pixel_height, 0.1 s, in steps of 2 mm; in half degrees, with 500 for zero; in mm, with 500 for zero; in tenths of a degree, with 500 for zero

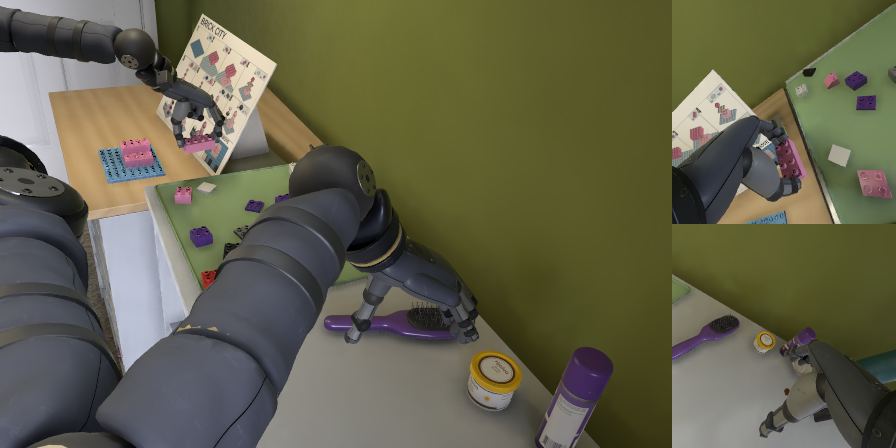R 114 441 465, 0 100 0, 96 0 28, 96, tips 15 -12 123, 21 106 124, 4 106 125, -13 107 122, -28 104 102. L -245 551 1107, 0 100 0, -84 0 -54, 57, tips 15 -12 125, 24 -84 125, 6 -84 125, -10 -42 56, -22 -42 51. Base. Camera 1492, 5 56 83, 100 -9 0

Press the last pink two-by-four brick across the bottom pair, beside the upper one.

R404325525 L178131468499503500485t503457487i498524496m500522495r499500501l501500500 B500500500
